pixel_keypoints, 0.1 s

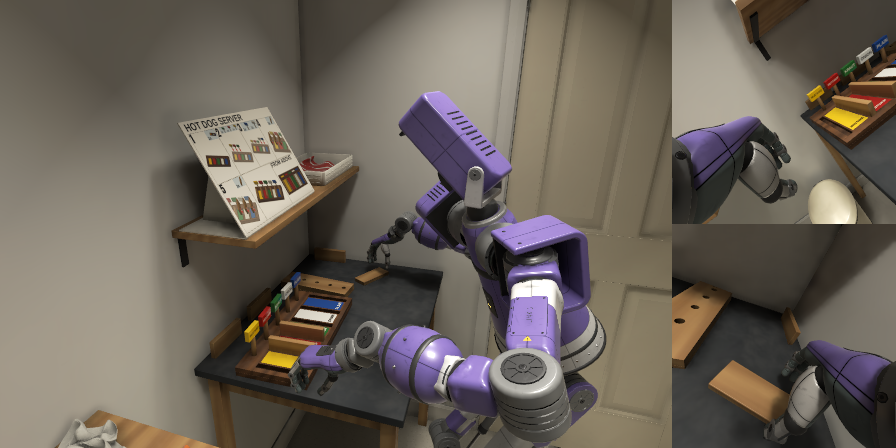R 171 157 1713, -6 96 27, -68 -24 70, 70, tips 15 4 125, 21 89 126, 4 89 126, -13 90 122. L -50 353 935, -22 87 43, 89 36 -29, 25, tips 15 -27 124, 21 -67 125, 4 -67 126, -13 -67 122. Base. Camera 792, -2 -94 -34

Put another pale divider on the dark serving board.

R544515503550563503534553503t500501500i500500500m500500500r500500500 L487677500486746499466730501t500500500i500501500m500500500 B500500500
